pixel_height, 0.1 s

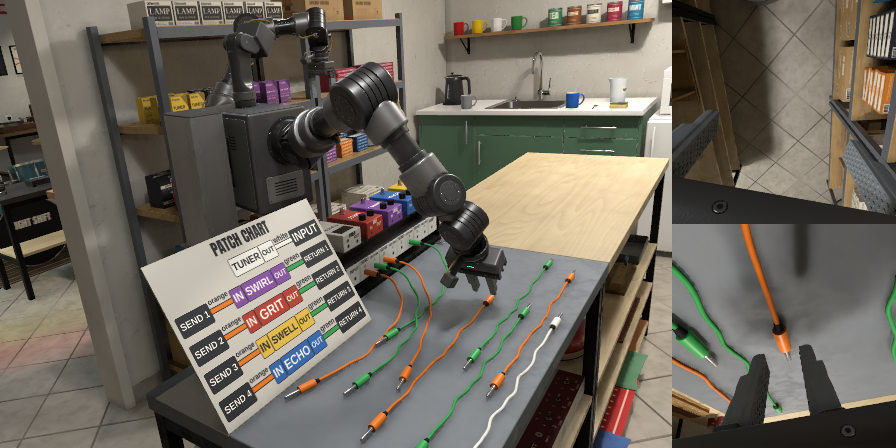R 279 524 1069, 30 85 43, -82 0 58, 28. L -62 171 2073, 0 100 0, -61 0 80, 110. Base. Camera 576, -3 31 95, 100 9 0

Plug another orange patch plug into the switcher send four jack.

R484289042500501499500 L323094404 B500500500
